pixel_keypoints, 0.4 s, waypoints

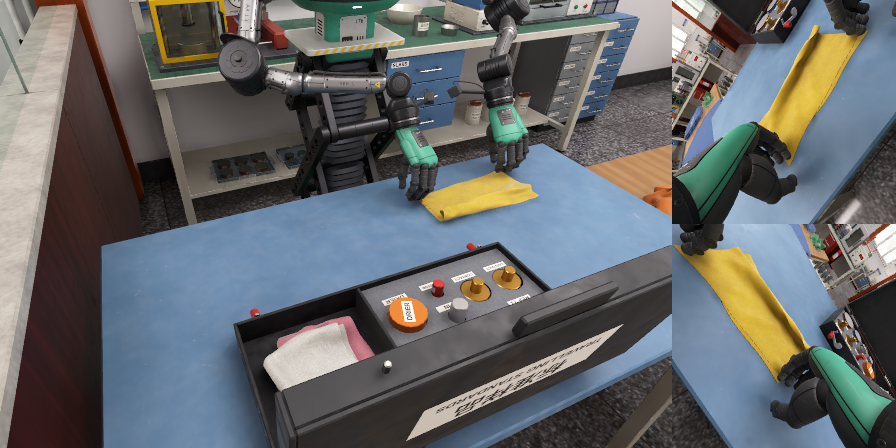R 168 -80 970, -22 79 57, 66 55 -51, 28, tips 14 25 125, 21 69 125, 4 68 126, -13 69 122, -27 70 110. L 397 -151 1067, 15 70 70, -14 -68 72, 23, tips 15 -27 124, 21 -65 125, 4 -66 125, -13 -67 122, -28 -68 109. Base. Camera 546, 1 -79 -61

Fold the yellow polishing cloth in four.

R590374498565439497579453500t500500500i499501501m500500500r500500500l500500500 L666345498655398502665416497t500500500i501495500m500500500r500500500l500500500 B500501500
